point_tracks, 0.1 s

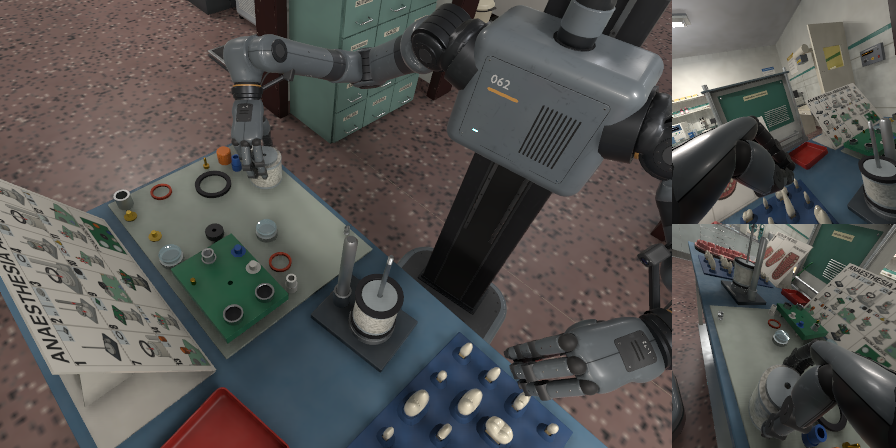R -162 -142 958, 13 65 75, -16 76 -63, 66, tips 17 4 125, 27 87 125, 6 87 124, -13 40 63. L 224 163 519, -61 37 70, 74 -5 67, 0, tips 16 -38 123, 24 -49 124, 6 -50 124, -13 -51 121. Base. Camera 723, 7 -63 -77
0: (247.7, 115.0, 0.869)
1: (268.0, 147.4, 0.986)
2: (257.9, 172.9, 0.931)
3: (0.017, 0.004, 0.125)
4: (0.027, 0.087, 0.125)
5: (0.006, 0.087, 0.124)
6: (-0.013, 0.040, 0.063)
10: (626.1, 338.4, 0.435)
11: (522.5, 354.5, 0.526)
12: (515.1, 358.7, 0.512)
13: (0.016, -0.038, 0.123)
14: (0.024, -0.049, 0.124)
15: (0.006, -0.050, 0.124)
16: (-0.013, -0.051, 0.121)
base: (0.000, 0.000, 0.000)

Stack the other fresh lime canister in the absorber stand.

0: (247.1, 110.6, 0.860)
1: (266.7, 145.8, 0.972)
2: (258.3, 167.0, 0.927)
3: (0.018, 0.024, 0.124)
4: (0.026, 0.072, 0.124)
5: (0.006, 0.074, 0.122)
6: (-0.013, 0.040, 0.060)
10: (626.1, 338.8, 0.435)
11: (522.5, 354.8, 0.526)
12: (515.1, 359.0, 0.512)
13: (0.016, -0.041, 0.122)
14: (0.024, -0.051, 0.124)
15: (0.006, -0.050, 0.123)
16: (-0.013, -0.052, 0.121)
